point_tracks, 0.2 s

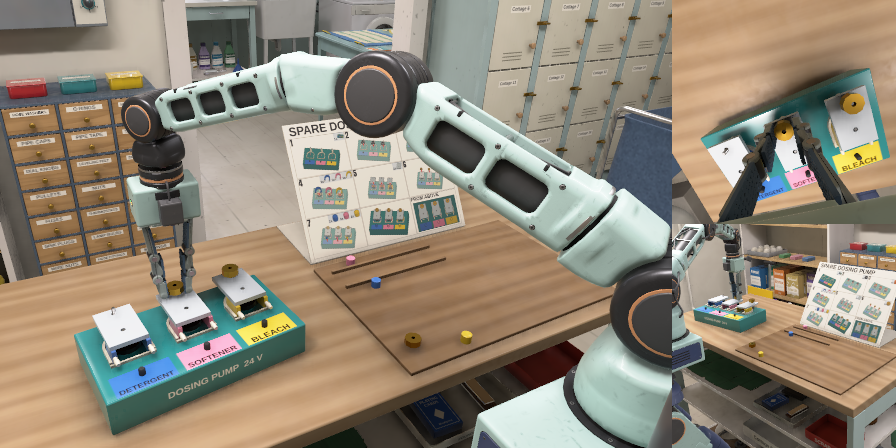R -266 95 915, -3 89 46, 89 -19 43, 26. Base. Camera 635, 3 -88 -46
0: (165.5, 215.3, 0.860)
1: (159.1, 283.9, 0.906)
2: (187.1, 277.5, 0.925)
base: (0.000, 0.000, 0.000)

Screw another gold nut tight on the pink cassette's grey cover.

0: (165.7, 215.6, 0.862)
1: (163.0, 280.4, 0.917)
2: (184.8, 281.0, 0.917)
